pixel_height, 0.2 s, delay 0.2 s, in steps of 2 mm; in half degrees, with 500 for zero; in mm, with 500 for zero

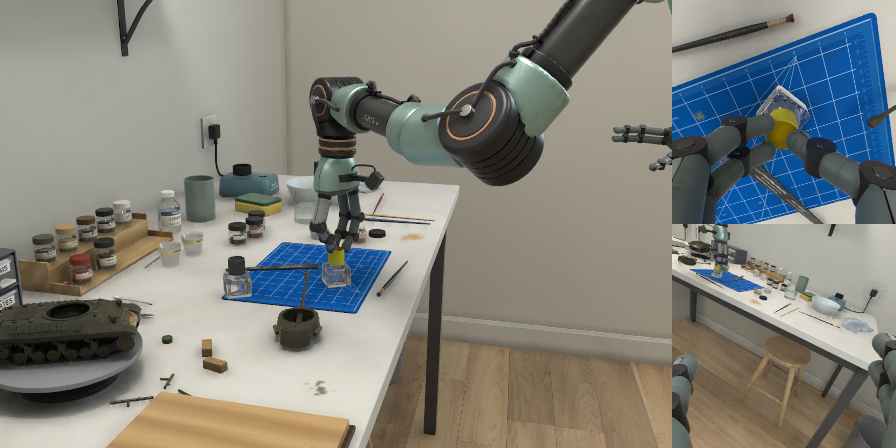R 675 263 1492, -98 15 -15, -19 -33 92, 126, tips 0 -75 146, 12 74 147, -12 74 147. L -1 342 1049, -2 100 0, -60 -1 -80, 8, tips 0 11 141, 12 -15 145, -12 -14 145. Camera 1162, 0 28 96, 100 0 0

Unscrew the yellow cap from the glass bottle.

R635149449500500500500 L337251404501399498492t500477487i500523490m500523489
